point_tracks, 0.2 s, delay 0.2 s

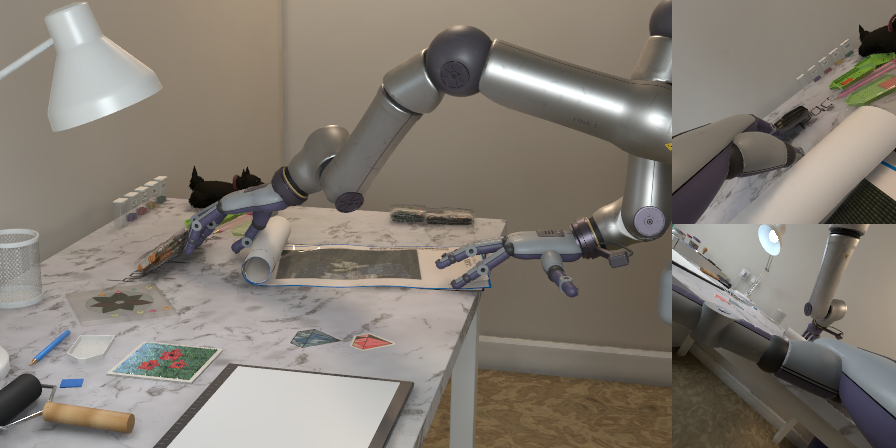R 249 121 1712, -47 84 26, -88 -47 -7, 106, tips 134 1 35, 30 126 133, 6 158 122, -21 151 116. L -164 53 1828, -24 92 32, 94 30 -17, 49, tips 47 -62 127, 29 -125 133, 6 -130 135, -18 -121 132. Camera 1284, 0 -96 -26
0: (538.6, 236.2, 1.681)
1: (533.8, 321.3, 1.716)
2: (462.3, 283.2, 1.708)
3: (0.134, 0.001, 0.035)
4: (0.030, 0.126, 0.133)
5: (0.006, 0.158, 0.122)
6: (-0.021, 0.151, 0.116)
10: (250.1, 187.7, 1.789)
11: (254.0, 262.3, 1.822)
12: (215.2, 249.3, 1.834)
13: (0.047, -0.062, 0.127)
14: (0.029, -0.125, 0.133)
15: (0.006, -0.130, 0.135)
16: (-0.018, -0.121, 0.132)

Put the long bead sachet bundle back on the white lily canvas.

0: (538.1, 239.0, 1.683)
1: (535.6, 323.8, 1.718)
2: (463.1, 287.7, 1.710)
4: (0.028, 0.115, 0.137)
10: (250.1, 187.7, 1.789)
11: (253.1, 262.1, 1.822)
12: (216.0, 249.7, 1.833)
13: (0.048, -0.065, 0.125)
15: (0.005, -0.128, 0.136)
16: (-0.018, -0.121, 0.133)
